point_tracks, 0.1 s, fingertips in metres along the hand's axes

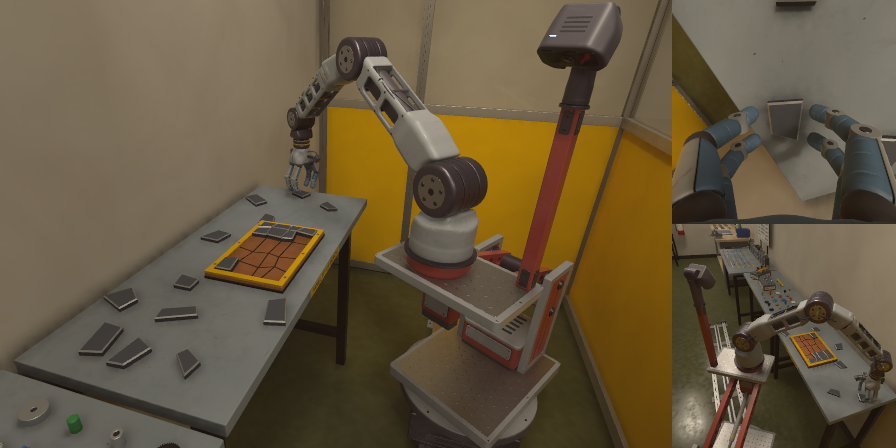R -126 -141 1470, -2 90 43, -66 31 -68, 56, tips 18 -35 146, 18 36 147, -18 36 146, -18 -36 146. Base. Camera 546, 2 -90 -43
0: (300.7, 154.0, 1.419)
1: (308.4, 182.9, 1.496)
2: (293.9, 187.9, 1.444)
3 thumb: (0.018, -0.035, 0.146)
4 index: (0.018, 0.036, 0.147)
5 middle: (-0.018, 0.036, 0.146)
6 ring: (-0.018, -0.036, 0.146)
base: (0.000, 0.000, 0.000)

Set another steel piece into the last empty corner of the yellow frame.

0: (300.7, 155.6, 1.421)
1: (308.4, 184.4, 1.498)
2: (294.0, 189.4, 1.447)
3 thumb: (0.018, -0.036, 0.146)
6 ring: (-0.018, -0.037, 0.146)
